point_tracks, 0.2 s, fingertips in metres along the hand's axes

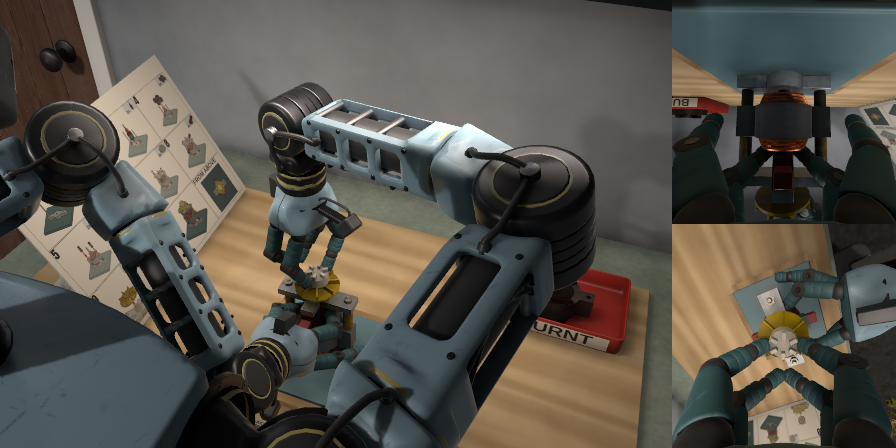R -39 55 865, 1 77 63, -68 47 -56, 24, tips 18 -20 130, 19 20 131, -19 6 127, -19 -6 127. L -30 138 902, 36 -18 91, -92 -24 32, 112, tips 18 71 129, 19 -70 129, -19 -18 131, -19 16 131. Base. Camera 780, -1 -77 -64
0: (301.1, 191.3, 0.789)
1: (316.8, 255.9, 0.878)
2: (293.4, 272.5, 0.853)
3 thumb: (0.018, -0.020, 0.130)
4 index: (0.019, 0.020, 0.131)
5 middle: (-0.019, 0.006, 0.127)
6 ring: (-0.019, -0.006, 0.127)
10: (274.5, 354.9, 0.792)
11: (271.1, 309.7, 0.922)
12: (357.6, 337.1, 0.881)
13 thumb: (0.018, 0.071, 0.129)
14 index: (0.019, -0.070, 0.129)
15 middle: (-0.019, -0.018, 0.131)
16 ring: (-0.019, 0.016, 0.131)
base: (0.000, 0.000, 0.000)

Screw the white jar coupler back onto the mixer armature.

0: (311.7, 188.3, 0.795)
1: (325.3, 259.6, 0.872)
2: (304.0, 262.0, 0.869)
3 thumb: (0.018, -0.008, 0.126)
4 index: (0.019, 0.000, 0.123)
5 middle: (-0.019, 0.001, 0.124)
6 ring: (-0.019, -0.001, 0.124)
10: (274.8, 356.4, 0.795)
11: (270.9, 312.0, 0.926)
12: (357.2, 339.5, 0.884)
14 index: (0.019, -0.071, 0.129)
15 middle: (-0.019, 0.000, 0.125)
16 ring: (-0.019, -0.001, 0.124)
